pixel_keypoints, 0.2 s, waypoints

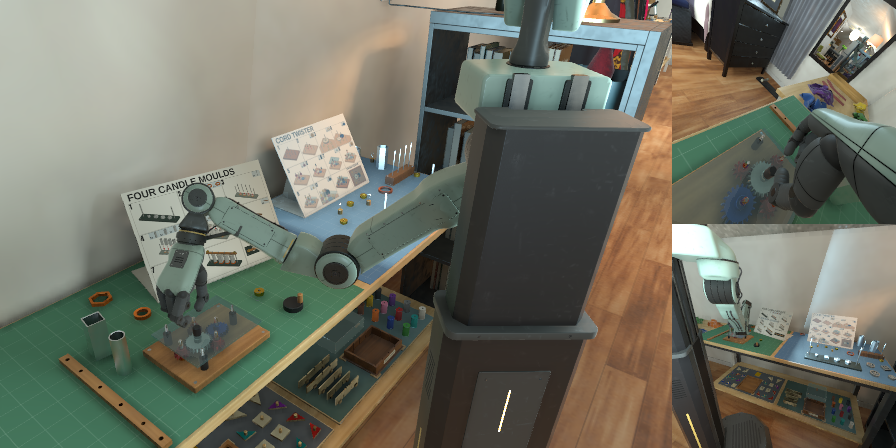R -320 208 1102, 2 88 47, -30 45 -84, 13, tips 23 34 128, 23 79 130, 8 52 89, -13 48 79. Base. Camera 821, 3 -88 -47

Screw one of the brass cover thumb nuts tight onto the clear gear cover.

R348570500362629504352646497t500491511i500512512m499501514r500500500 B500500500
